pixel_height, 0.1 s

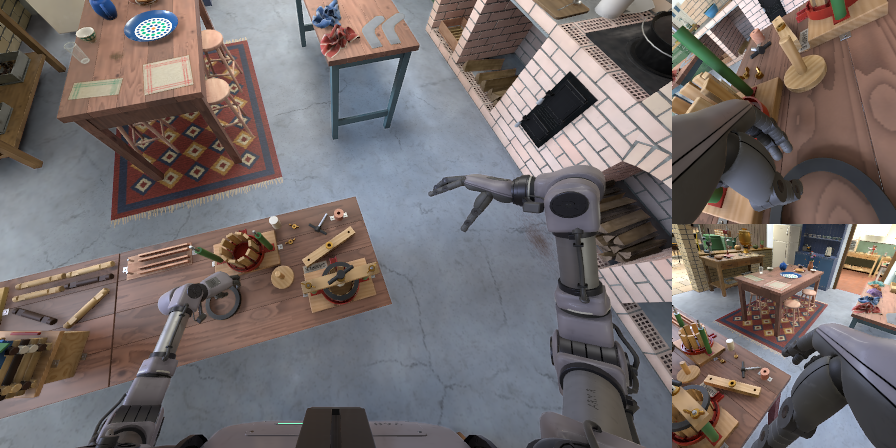R 292 523 245, -42 87 -25, -51 0 86, 96, tips 15 -12 123, 26 105 124, 5 106 125, -16 106 122, -40 102 103. L -421 932 82, -6 100 -6, -70 -9 -71, 34, tips 15 -23 124, 23 -71 126, 5 -71 126, -11 -40 66, -27 -38 59. Base. Head 0 69. Camera 981, 0 93 36, 100 0 0

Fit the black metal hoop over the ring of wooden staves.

R448208459t500500500 L231289045500500500499t500499500i500501499m500501500r500500500l500500500 B500500500
